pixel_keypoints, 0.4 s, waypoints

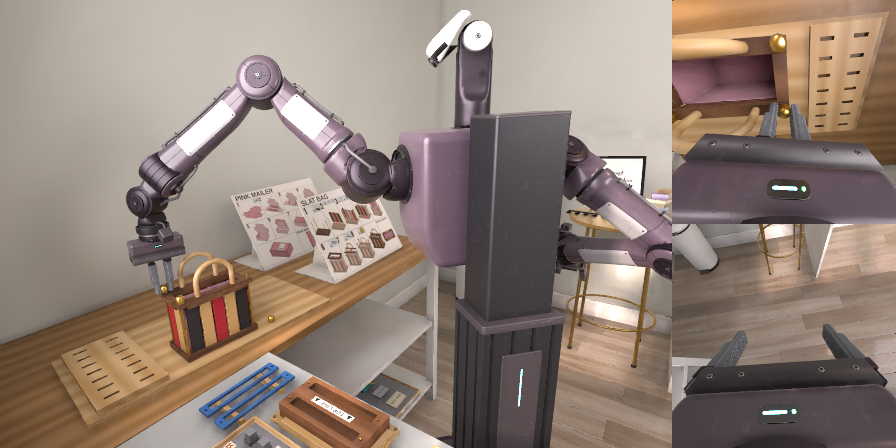R 740 157 1291, 52 54 66, 71 15 -69, 110. L -402 147 923, 5 96 27, -81 20 -55, 17. Base. Camera 542, -6 -96 -27

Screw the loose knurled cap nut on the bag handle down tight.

R718543500702563500746577500 L319519500324593509332592491 B500500500
